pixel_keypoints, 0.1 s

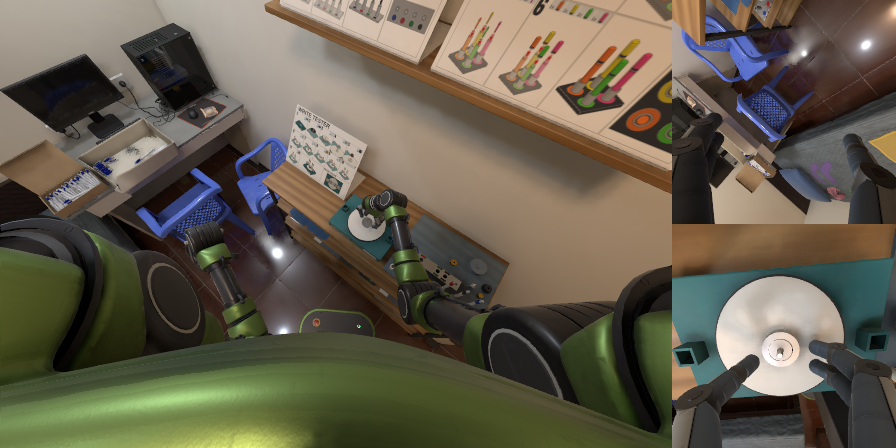R 145 -19 995, 1 44 90, 77 57 -29, 54, tips 0 -36 146, 12 35 147, -12 35 146. L -435 97 805, -35 -4 94, -13 99 0, 126, tips 0 75 145, 12 -74 147, -12 -74 147. Base. Camera 981, 0 -44 -90

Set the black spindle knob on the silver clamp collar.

R548472471537488471550497479t500503500i500497500m500498500 L373548500i500500500m500500500 B500500500
